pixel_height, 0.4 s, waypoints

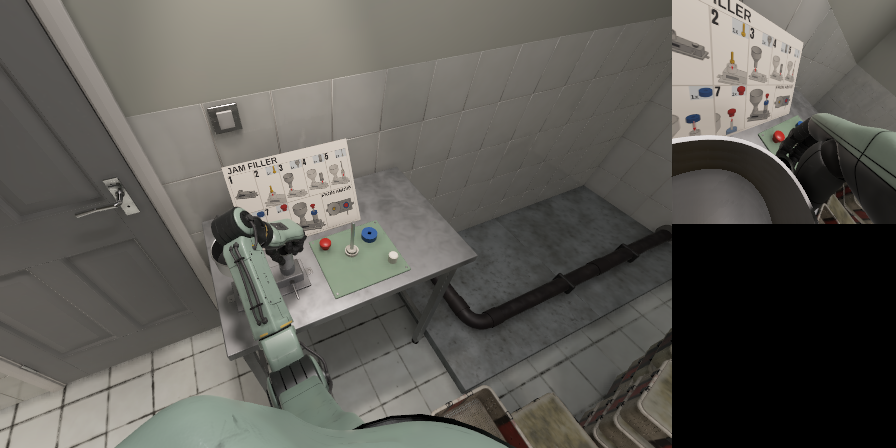R -144 714 533, 1 100 0, 68 0 73, 30, tips 9 31 147, 31 83 150, 8 78 148, -13 52 67. Base. Head 45 48. Camera 853, 0 74 67, 100 0 0

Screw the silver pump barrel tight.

R283251139499498501504t501498500i500502500m500502500r500499501 B500500500 E499500
